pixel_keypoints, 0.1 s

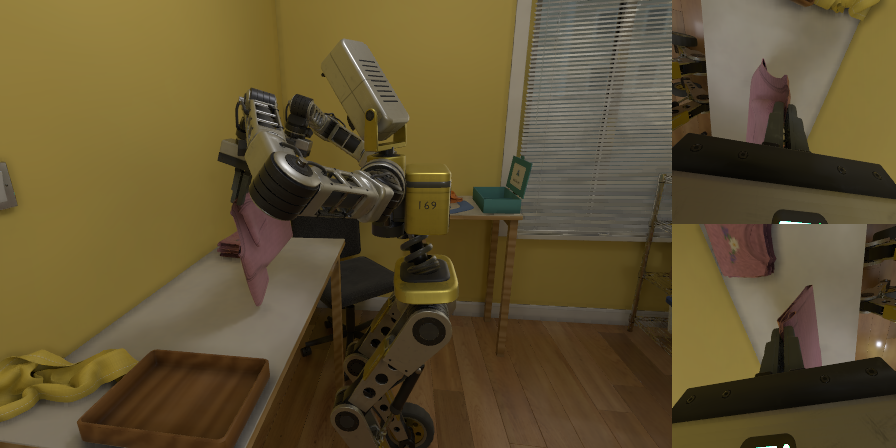R -160 -156 1167, -29 90 33, 94 33 -7, 4. L -220 -57 845, -30 90 33, -94 -34 7, 4. Base. Camera 1302, -4 -96 -29

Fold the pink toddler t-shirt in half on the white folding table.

R455372504443427504447429504 L410390505395464504402467505 B500500500
